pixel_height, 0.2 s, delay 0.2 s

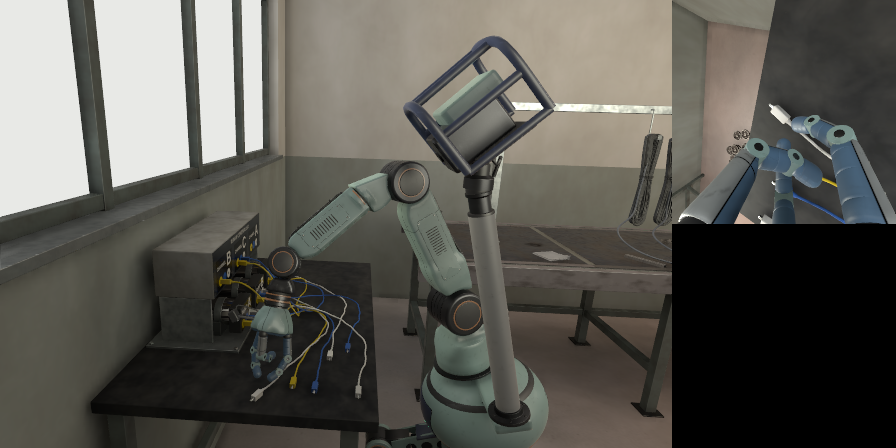R -148 553 825, -15 91 -39, 31 41 85, 28, tips 0 28 102, 17 9 147, -16 9 147. Base. Camera 599, 1 24 97, 100 -3 0

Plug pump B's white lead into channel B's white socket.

R256386025500513500501t500500500i500500500m500500500 B500500500
